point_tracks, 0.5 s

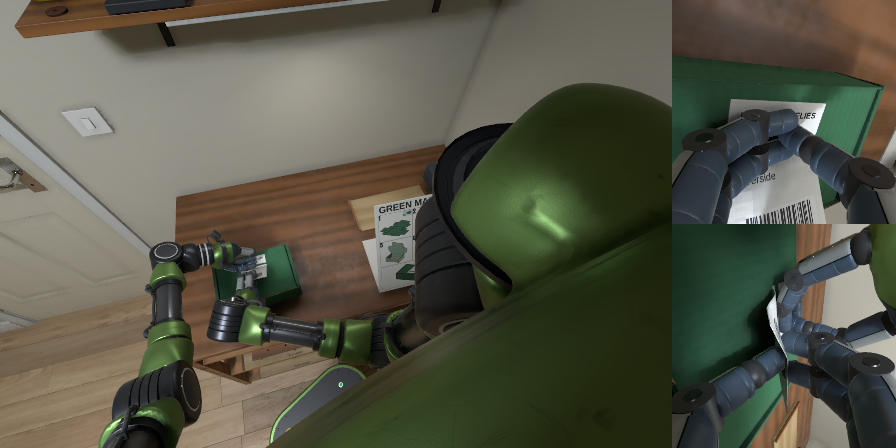R -238 156 844, -14 -46 88, -21 -85 -48, 0, tips 0 -6 144, 12 6 146, -12 5 144. L -257 116 906, 45 29 85, 79 -57 -23, 0, tips 0 5 144, 12 1 143, -12 1 144. Base. Head -41 57. Camera 1710, 0 -54 -84
0: (245.9, 308.2, 0.739)
1: (252.2, 280.8, 0.849)
2: (249.7, 275.4, 0.840)
3: (0.000, -0.006, 0.144)
4: (0.012, 0.006, 0.146)
5: (-0.012, 0.005, 0.144)
10: (219.9, 253.2, 0.804)
11: (253.0, 259.3, 0.903)
12: (248.2, 262.9, 0.908)
13: (0.000, 0.005, 0.144)
14: (0.012, 0.001, 0.143)
15: (-0.012, 0.001, 0.144)
base: (0.000, 0.000, 0.000)
head: (-0.721, 1.001)

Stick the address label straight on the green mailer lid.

0: (244.8, 306.0, 0.735)
1: (251.3, 279.0, 0.846)
2: (248.7, 273.2, 0.836)
3: (0.000, -0.010, 0.144)
4: (0.012, 0.010, 0.146)
5: (-0.012, 0.010, 0.144)
10: (221.6, 255.1, 0.810)
11: (254.2, 261.3, 0.909)
12: (249.5, 264.9, 0.914)
13: (0.000, -0.014, 0.135)
14: (0.012, 0.007, 0.140)
15: (-0.012, 0.011, 0.139)
